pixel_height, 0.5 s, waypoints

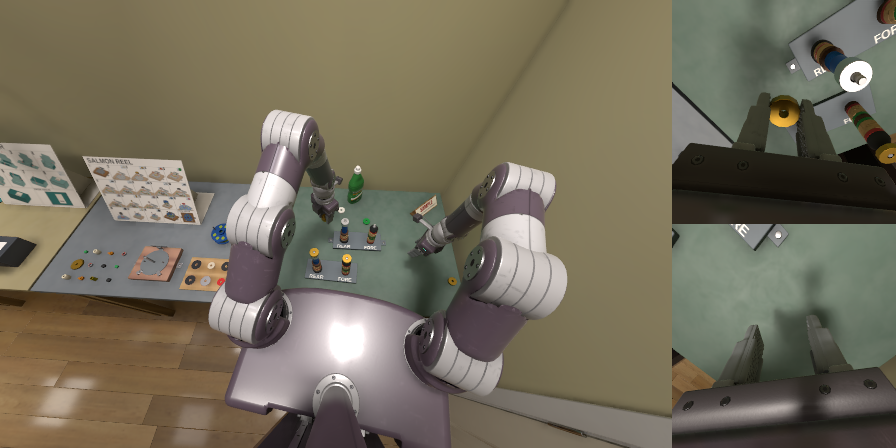R 305 784 364, -18 97 15, 63 -1 77, 49. L -40 730 473, 0 100 2, 71 1 -71, 31. Base. Camera 915, 0 86 52, 100 0 0

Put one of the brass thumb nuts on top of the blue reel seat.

R437262095486472477500 L341218209499500500497 B500500500
